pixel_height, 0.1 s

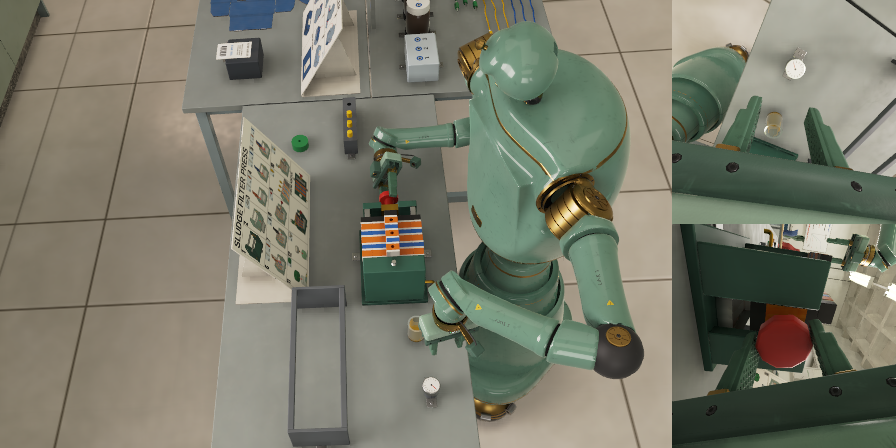R 33 1484 1126, 1 1 -100, 36 -93 0, 51. L 132 1345 631, -1 100 -1, -96 -1 -27, 46. Base. Camera 1584, -6 81 58, 100 7 0

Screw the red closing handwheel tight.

R388199099501499511493 L445344239 B500500500
